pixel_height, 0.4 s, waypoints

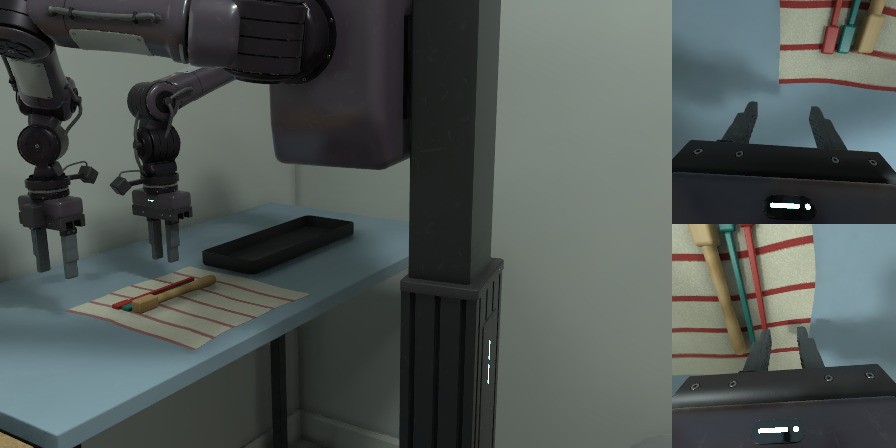R -323 403 1382, 1 100 -1, -83 1 56, 31. L -467 378 1220, 2 100 -1, 83 -2 -56, 63. Base. Camera 461, 0 24 97, 100 1 0

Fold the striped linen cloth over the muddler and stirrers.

R176245056499500498500 L082274056499500499468 B500501500
